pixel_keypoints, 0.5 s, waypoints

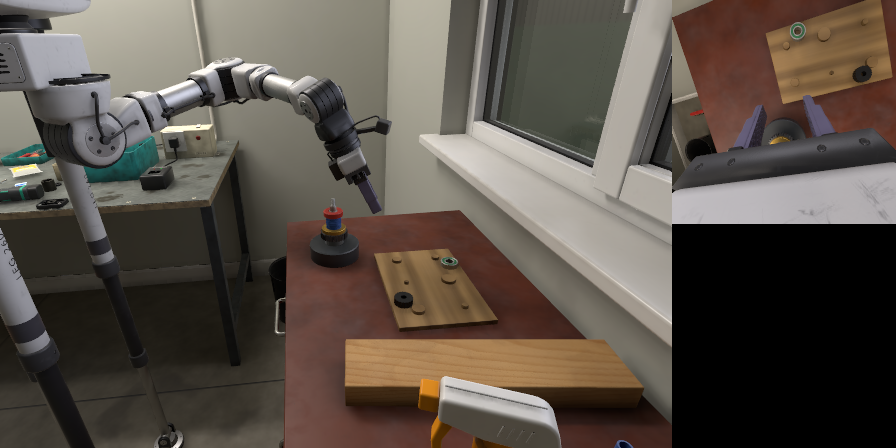R 76 -48 806, 46 79 40, 5 43 -90, 52. Base. Camera 450, -3 -90 -43

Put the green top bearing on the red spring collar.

R588452495606513490615537489 B500500500
